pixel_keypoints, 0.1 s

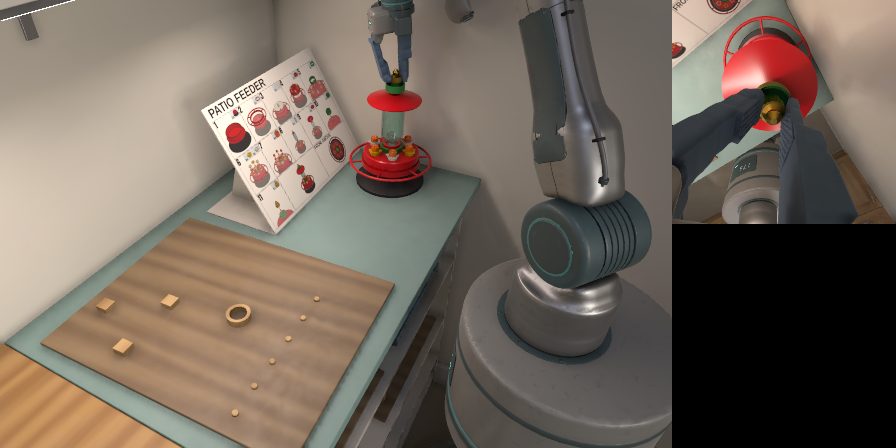R 143 -330 1122, 13 78 61, 97 -23 9, 22. Base. Camera 694, -1 -79 -61

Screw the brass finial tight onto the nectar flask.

R560194500556280501571276498 B500500500
